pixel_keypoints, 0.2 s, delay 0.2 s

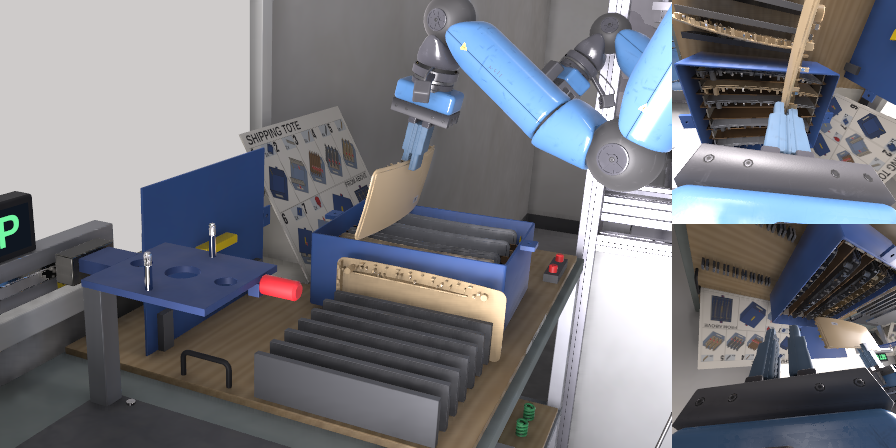R 364 -195 1481, -68 73 11, 18 30 -94, 16. L 120 -101 1227, -21 89 41, -86 -37 35, 3. Base. Camera 549, 3 -95 -30

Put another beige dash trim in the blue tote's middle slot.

R733276500 L586287541568390541573396536 B500500500
